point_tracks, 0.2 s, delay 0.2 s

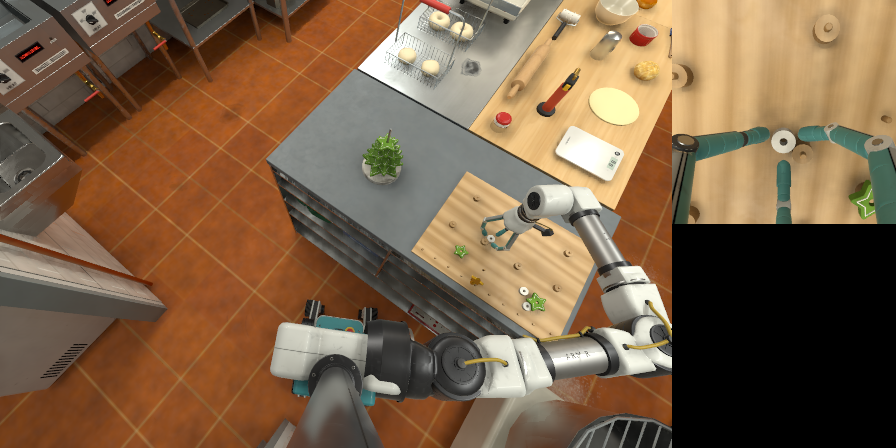R 539 46 1046, 0 37 93, -89 42 -17, 35, tips 0 -24 200, 21 12 199, -21 12 199. Base. Camera 1026, -1 -36 -93
0: (510.4, 223.7, 0.934)
1: (498.1, 233.0, 1.051)
2: (485.2, 239.9, 1.042)
3: (0.000, -0.024, 0.200)
4: (0.021, 0.012, 0.199)
5: (-0.021, 0.012, 0.199)
base: (0.000, 0.000, 0.000)

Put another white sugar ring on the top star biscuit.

0: (508.6, 225.0, 0.944)
1: (496.6, 234.0, 1.061)
2: (483.8, 240.8, 1.051)
